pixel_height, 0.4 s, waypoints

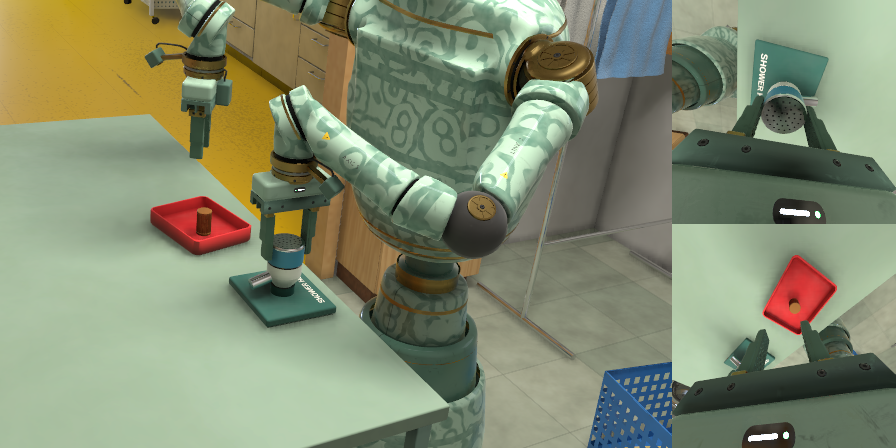R -165 547 1393, -1 100 -1, 5 1 100, 46. L -7 630 1220, 1 100 0, -87 0 -49, 55. Camera 722, 5 43 90, 99 -11 0

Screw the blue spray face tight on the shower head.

R199144175500500500500 L285247091500493500516
